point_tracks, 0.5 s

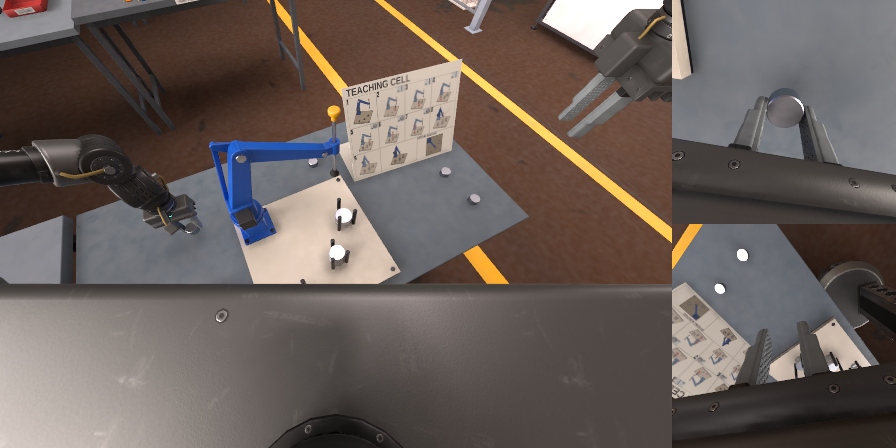R 389 -167 363, 0 43 90, -4 90 -43, 28. L -446 7 690, 0 44 90, -92 35 -17, 35. Base. Head 0 64. Camera 657, 0 -43 -90
0: (676.3, 30.8, 0.255)
1: (568.6, 109.8, 0.374)
2: (581.3, 130.8, 0.353)
10: (163.5, 205.7, 0.582)
11: (180.9, 228.5, 0.686)
12: (199.3, 222.3, 0.695)
base: (0.000, 0.000, 0.000)
head: (0.000, 1.121)

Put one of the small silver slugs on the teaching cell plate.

0: (675.5, 31.3, 0.256)
1: (568.4, 110.0, 0.375)
2: (581.0, 130.9, 0.354)
10: (163.8, 205.6, 0.582)
11: (182.8, 227.8, 0.686)
12: (197.8, 222.8, 0.694)
base: (-0.042, -0.005, 0.251)
head: (0.001, 1.119)
